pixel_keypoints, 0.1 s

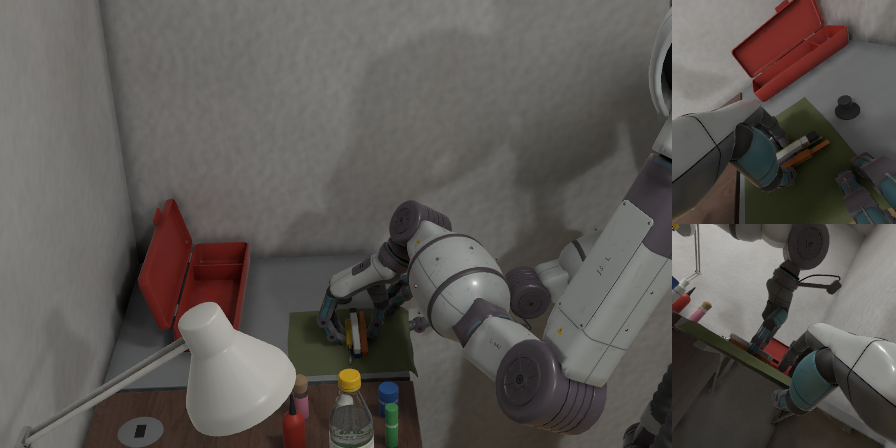R 127 179 1884, -82 53 21, -56 -71 -42, 33, tips 21 31 153, 30 85 155, 6 85 154. L 37 197 1800, 3 89 46, 100 -3 -1, 37, tips 21 -29 153, 30 -87 154, 6 -87 155. Base. Camera 1043, -4 -88 -47

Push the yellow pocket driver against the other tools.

R616588500570647499557622501t500500500m500500500 L517574500536656500501657500t500505500i499495500m500494499 B500500500
